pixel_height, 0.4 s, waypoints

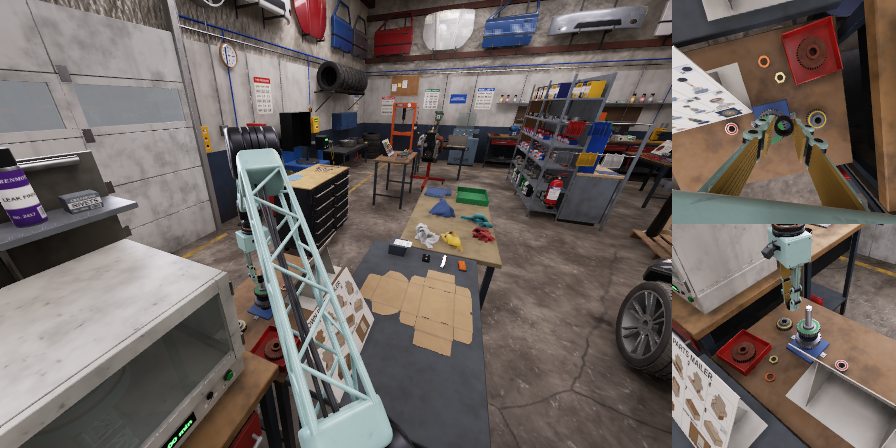R -358 734 971, 0 100 -1, -71 0 -71, 35. Camera 989, 0 43 90, 100 0 0

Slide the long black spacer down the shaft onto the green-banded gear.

R259264282501462501487
